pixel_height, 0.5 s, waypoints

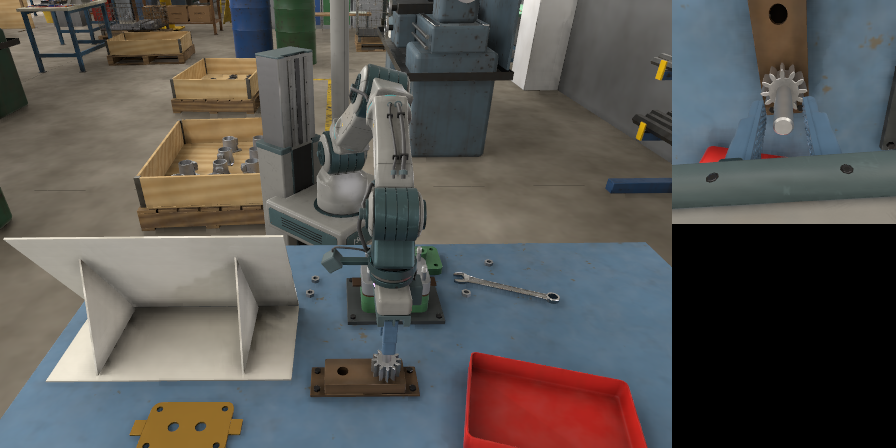R 76 532 548, 0 100 0, 0 0 100, 32. Base. Camera 635, -1 51 86, 100 1 0

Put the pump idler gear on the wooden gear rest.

R389307157 B500500500
